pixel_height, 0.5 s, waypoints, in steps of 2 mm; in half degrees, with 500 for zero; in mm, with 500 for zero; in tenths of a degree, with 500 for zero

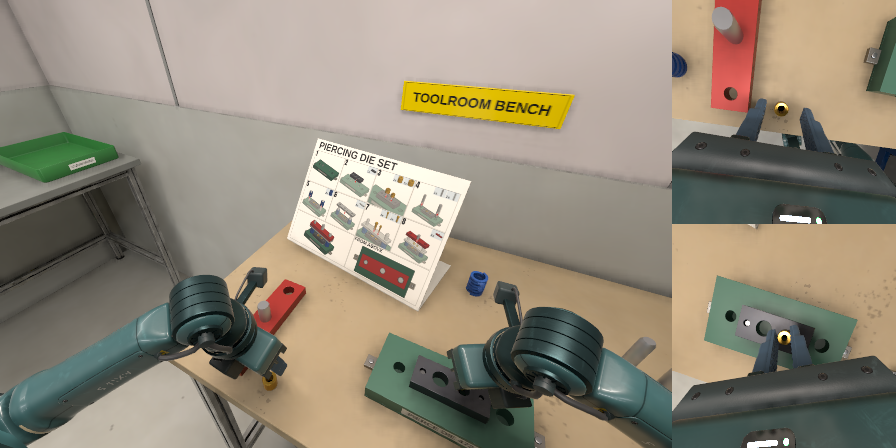R 206 449 242, -1 93 38, 100 -1 4, 18. L -116 465 278, 17 95 28, 87 -1 -50, 47. Base. Camera 1388, 0 57 82, 100 0 0

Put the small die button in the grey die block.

R467377467500500500483 L265358461
